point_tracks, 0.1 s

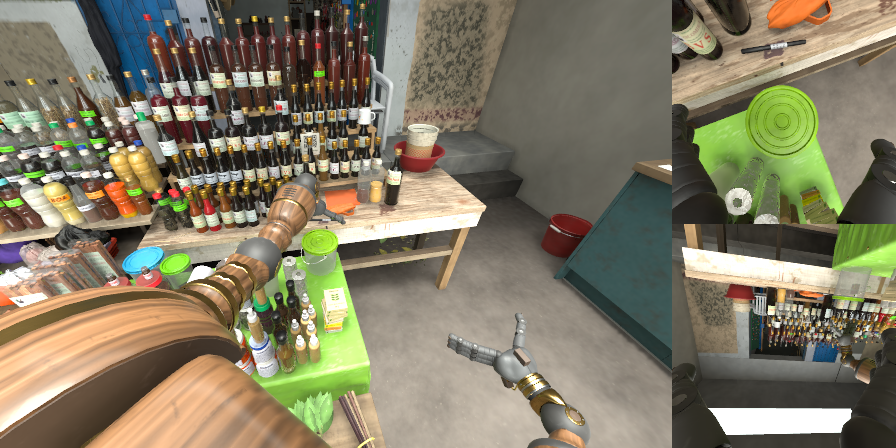R 404 279 708, -26 -54 80, -95 30 -10, 126, tips 0 -103 125, 23 101 129, 0 101 129, -23 101 129. L -70 -15 1016, 11 46 88, 97 14 -19, 126, tips 0 101 125, 23 -101 130, 0 -101 130, -23 -101 130. Camera 866, 0 -79 -61
0: (517.4, 367.2, 0.612)
1: (504.8, 315.0, 0.715)
2: (457.6, 333.2, 0.700)
3: (0.000, -0.103, 0.125)
4: (0.023, 0.101, 0.129)
5: (0.000, 0.101, 0.129)
6: (-0.023, 0.101, 0.129)
10: (311.6, 203.2, 0.910)
11: (335.2, 221.7, 1.002)
12: (299.9, 216.5, 1.030)
13: (0.000, 0.101, 0.125)
14: (0.023, -0.101, 0.130)
15: (0.000, -0.101, 0.130)
16: (-0.023, -0.101, 0.130)

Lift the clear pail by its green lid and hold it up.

0: (513.5, 371.3, 0.625)
1: (501.6, 319.4, 0.728)
2: (455.3, 337.5, 0.714)
3: (0.000, -0.102, 0.125)
10: (312.1, 208.4, 0.923)
11: (335.3, 226.2, 1.016)
12: (300.4, 221.0, 1.043)
13: (0.000, 0.102, 0.125)
14: (0.023, -0.102, 0.128)
15: (0.000, -0.102, 0.128)
16: (-0.023, -0.102, 0.128)
